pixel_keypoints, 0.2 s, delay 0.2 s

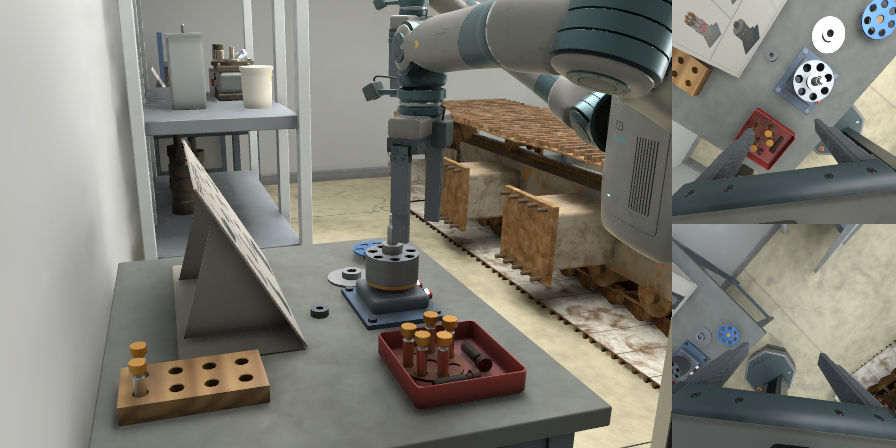R 176 -317 1476, 0 96 30, 60 -24 76, 128. L 124 -1 951, 1 96 29, 50 -25 83, 112. Base. Camera 470, -1 -95 -30

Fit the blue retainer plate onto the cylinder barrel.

R575220500 L566362611578455602547482614
